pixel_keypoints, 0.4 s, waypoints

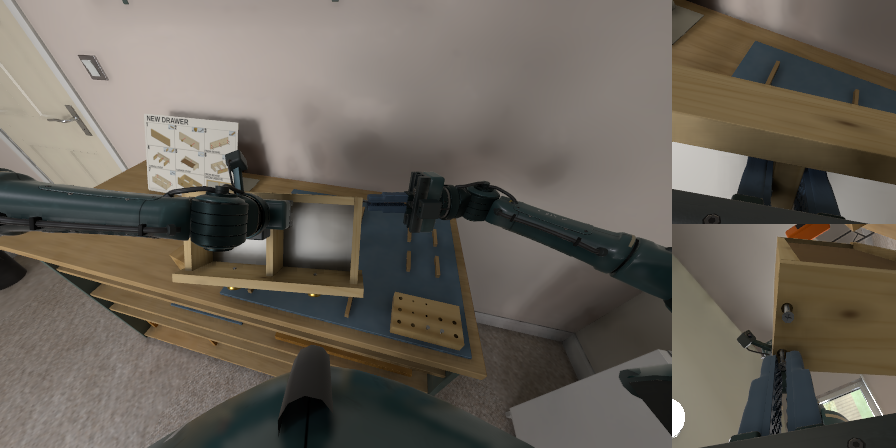R 73 -42 444, -100 1 -6, -2 90 44, 6. L -127 -33 491, 8 -14 99, 100 6 -7, 14. Base. Head -5 42. Camera 550, 0 -74 -67

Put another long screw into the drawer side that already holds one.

R595466500537451494535480508 L414482494443474497434474494 B500500500 E499500
